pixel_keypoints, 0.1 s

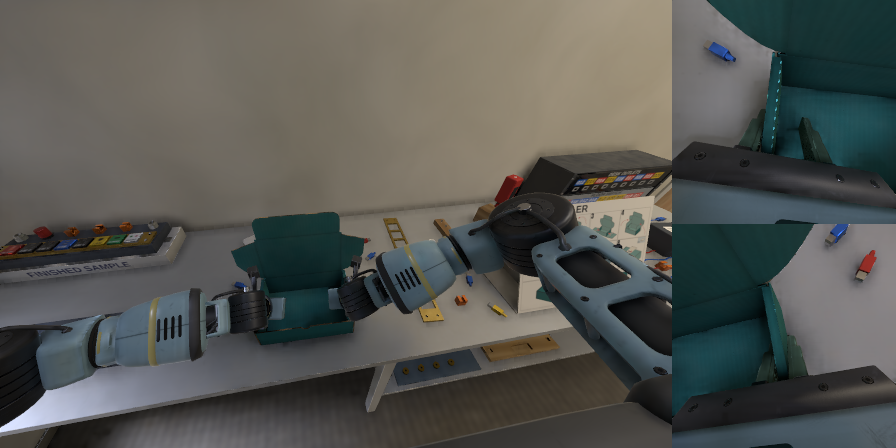R 29 211 656, -8 29 95, 99 -7 10, 11. L -189 233 635, -8 30 95, 100 3 8, 44. Base. Camera 1390, 0 -77 -64

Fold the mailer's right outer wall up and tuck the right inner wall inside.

R515610514505610512512608510 L423625502444621502422621502 B500500500
